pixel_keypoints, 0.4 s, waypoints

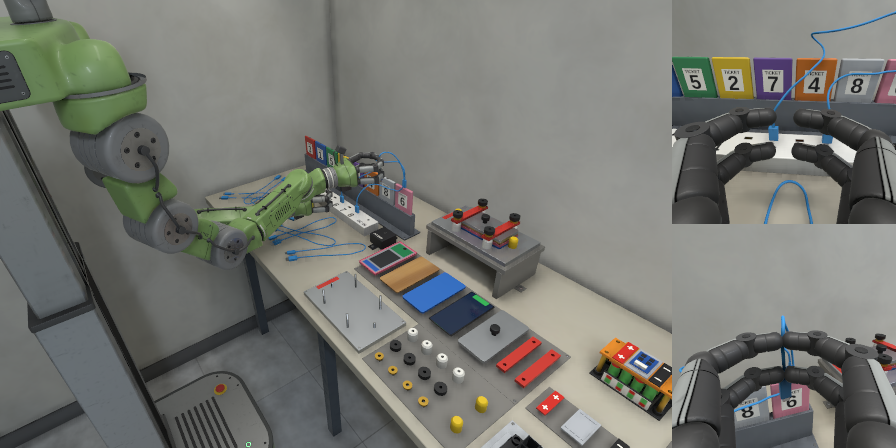R 134 -177 1198, 93 -28 23, 35 50 -79, 0, tips 19 -8 130, 18 6 132, -18 7 131, -18 -8 131. L -28 -103 1375, 79 -34 51, 62 41 -67, 14, tips 18 15 131, 18 -15 131, -18 -15 131, -18 16 131. Base. Camera 1557, -5 -84 -54

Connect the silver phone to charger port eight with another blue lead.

R515408568550395560553398561t500508495i500486490m500487492r500513492 L441451516474441518469435518t500500500i500500500m500500500r500500500 B500500500
